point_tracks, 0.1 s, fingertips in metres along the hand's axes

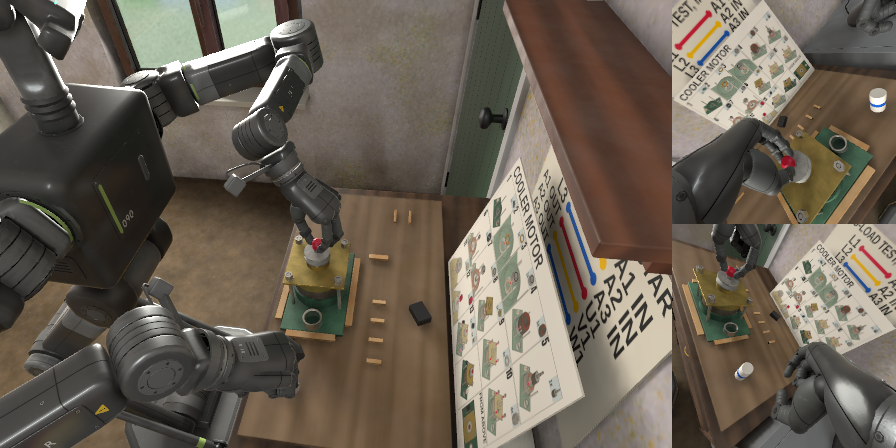R -93 221 606, 3 71 70, 89 -34 31, 9, tips 17 30 106, 18 65 108, 6 43 74, -10 40 66, -21 39 59. L -35 33 804, 3 71 70, -88 -31 35, 10, tips 15 -33 124, 24 -59 125, 5 -58 125, -10 -43 56, -22 -42 51. Base. Camera 744, -3 -71 -70
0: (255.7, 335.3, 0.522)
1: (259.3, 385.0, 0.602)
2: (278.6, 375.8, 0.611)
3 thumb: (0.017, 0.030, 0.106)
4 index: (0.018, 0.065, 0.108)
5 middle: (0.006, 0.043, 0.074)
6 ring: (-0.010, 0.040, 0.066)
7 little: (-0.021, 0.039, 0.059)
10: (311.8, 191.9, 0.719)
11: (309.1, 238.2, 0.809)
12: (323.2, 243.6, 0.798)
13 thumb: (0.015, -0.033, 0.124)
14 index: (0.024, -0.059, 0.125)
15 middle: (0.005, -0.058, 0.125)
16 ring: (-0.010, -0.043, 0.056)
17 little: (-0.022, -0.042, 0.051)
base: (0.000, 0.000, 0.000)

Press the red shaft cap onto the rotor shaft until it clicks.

0: (255.7, 335.2, 0.522)
1: (259.2, 384.9, 0.602)
2: (278.6, 375.7, 0.611)
6 ring: (-0.010, 0.040, 0.065)
10: (312.1, 195.0, 0.725)
11: (311.7, 241.5, 0.813)
12: (320.9, 245.1, 0.805)
13 thumb: (0.016, -0.052, 0.117)
14 index: (0.022, -0.047, 0.121)
15 middle: (0.005, -0.049, 0.121)
17 little: (-0.021, -0.042, 0.051)
